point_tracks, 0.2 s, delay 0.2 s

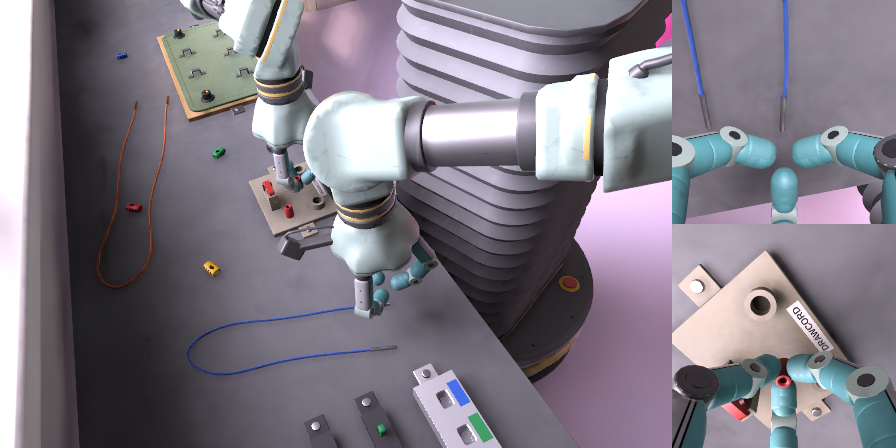R -58 -69 723, 8 67 74, 71 48 -51, 7, tips 0 -11 146, 10 5 145, -10 6 146. L 62 80 585, 21 64 74, -58 -53 62, 13, tips 0 14 133, 12 -8 133, -13 -7 133. Base. Camera 527, -8 -67 -74
0: (284.0, 110.7, 0.634)
1: (291.1, 173.6, 0.730)
2: (302.8, 181.1, 0.716)
3: (0.000, -0.011, 0.146)
4: (0.010, 0.005, 0.145)
5: (-0.010, 0.006, 0.146)
10: (370.8, 225.5, 0.496)
11: (377.0, 280.0, 0.595)
12: (394.3, 296.4, 0.575)
13: (0.000, 0.014, 0.133)
14: (0.012, -0.008, 0.133)
15: (-0.013, -0.007, 0.133)
base: (0.000, 0.000, 0.000)

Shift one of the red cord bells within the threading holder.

0: (276.8, 105.0, 0.644)
1: (288.0, 167.6, 0.739)
2: (293.0, 175.1, 0.727)
3: (0.000, -0.005, 0.142)
4: (0.001, 0.001, 0.141)
5: (0.000, 0.000, 0.140)
10: (370.8, 225.5, 0.496)
11: (377.0, 280.0, 0.595)
12: (394.4, 296.4, 0.575)
13: (0.000, 0.015, 0.133)
14: (0.012, -0.007, 0.133)
15: (-0.012, -0.007, 0.133)
